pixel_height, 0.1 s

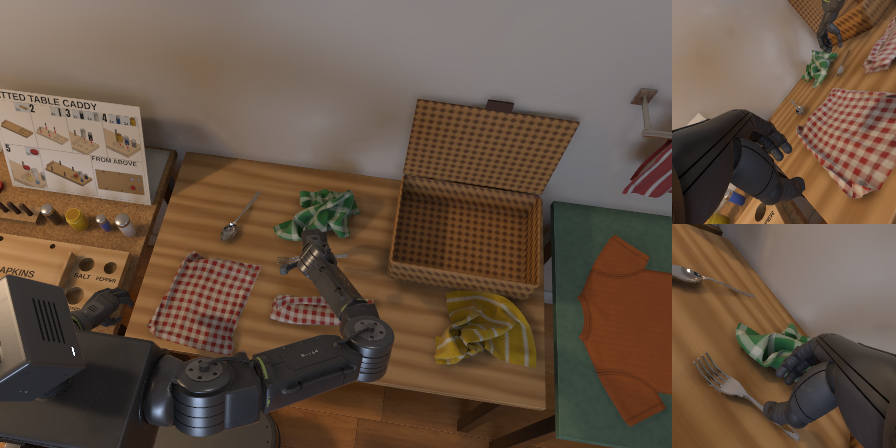R -61 1338 602, -1 100 7, -11 -7 99, 29, tips 13 18 104, 18 60 105, 3 60 105, -11 60 102, -23 62 92. L -498 1274 414, 14 96 23, -52 27 -81, 29, tips 13 -18 104, 18 -60 105, 3 -60 106, -10 -60 103, -23 -62 92. Base. Camera 1420, 1 89 45, 100 -1 0

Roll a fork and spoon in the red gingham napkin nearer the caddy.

R310251058496500499501t500500500m500500500l500500501 L122310146500500500499t500500500i500500500m500500500r500500500l500500500 B500500500
